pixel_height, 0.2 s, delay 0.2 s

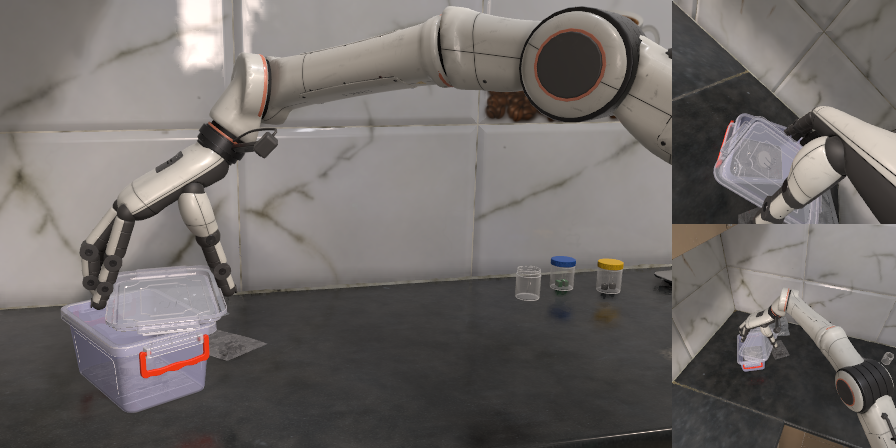R -227 276 862, -3 100 6, -96 -1 -29, 136, tips 22 -16 175, 30 148 177, 5 146 178, -18 146 173, -39 139 150. Camera 395, 0 22 98, 100 0 0

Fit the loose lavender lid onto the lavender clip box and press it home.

R162292112496499499491t500512504i500497502m500495501r500499500l499502499
